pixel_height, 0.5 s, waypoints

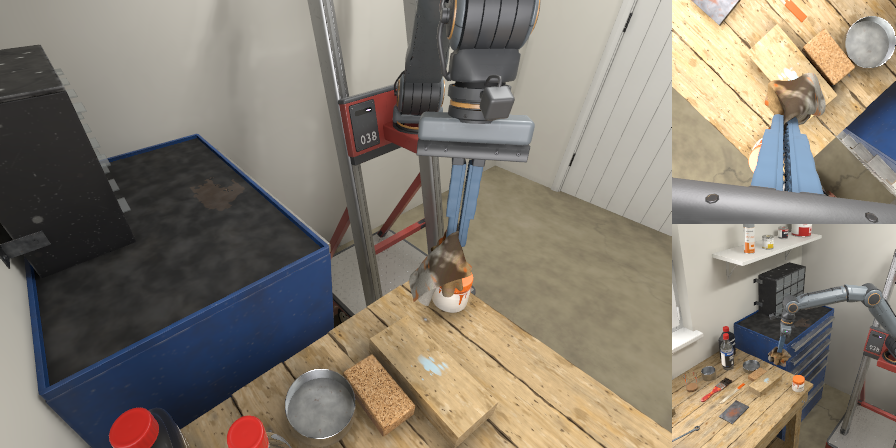R 163 333 406, -1 98 -18, -96 4 27, 3. Camera 593, -2 61 80, 100 3 0

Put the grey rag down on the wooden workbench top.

R533289210493482501497
